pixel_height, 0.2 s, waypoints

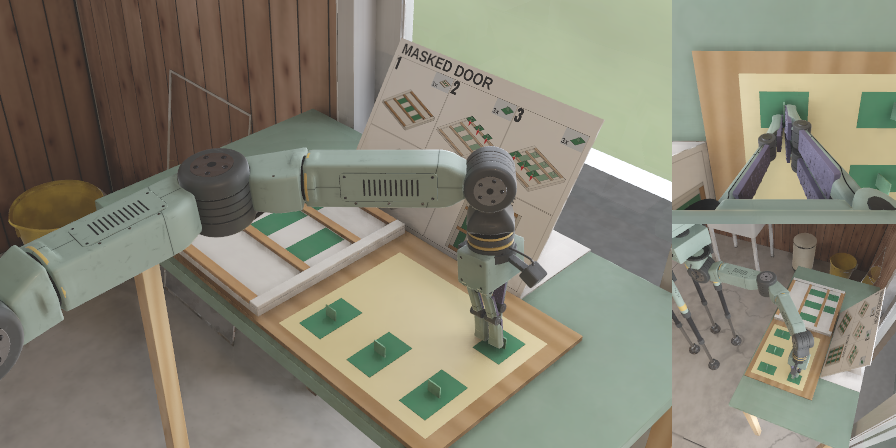R 219 825 896, 10 99 -10, -75 0 -67, 1. Camera 854, 0 58 82, 100 1 0

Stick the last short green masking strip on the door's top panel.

R490328031493500493499
